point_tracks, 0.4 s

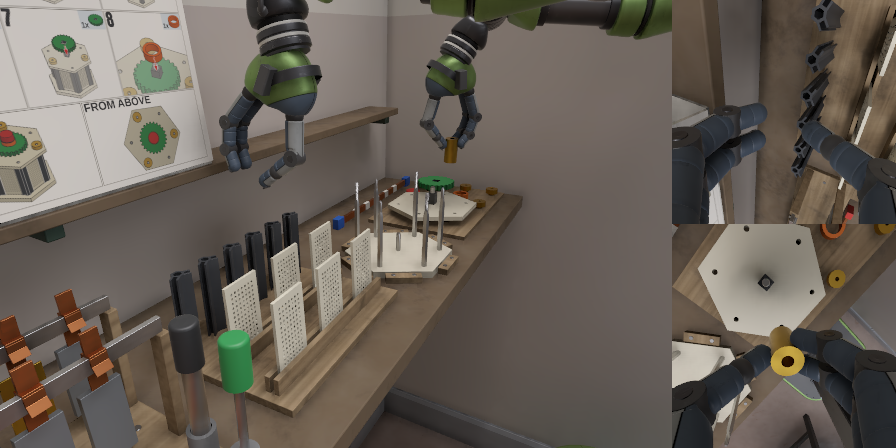R 215 -158 881, 12 87 47, 96 -23 18, 14, tips 0 -17 145, 12 13 146, -12 15 146. L -105 -72 599, -37 81 45, 80 53 -29, 26, tips 0 23 146, 12 -21 146, -12 -21 146. Base. Camera 351, -3 -93 -36
0: (449.5, 73.4, 0.825)
1: (441.3, 140.6, 0.878)
2: (457.8, 137.1, 0.884)
3: (0.000, -0.017, 0.145)
4: (0.012, 0.013, 0.146)
5: (-0.012, 0.015, 0.146)
10: (282.9, 76.6, 0.544)
11: (266.8, 175.4, 0.592)
12: (239.6, 157.5, 0.605)
13: (0.000, 0.023, 0.146)
14: (0.012, -0.021, 0.146)
15: (-0.012, -0.021, 0.146)
base: (0.000, 0.000, 0.000)

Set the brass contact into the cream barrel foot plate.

0: (416.2, 61.4, 0.724)
1: (411.7, 137.5, 0.778)
2: (422.2, 135.0, 0.784)
3: (0.000, -0.008, 0.142)
4: (0.012, 0.008, 0.144)
5: (-0.012, 0.006, 0.144)
10: (282.9, 76.7, 0.544)
11: (266.9, 175.5, 0.591)
12: (239.6, 157.6, 0.605)
13: (0.000, 0.022, 0.146)
14: (0.012, -0.021, 0.147)
15: (-0.012, -0.021, 0.147)
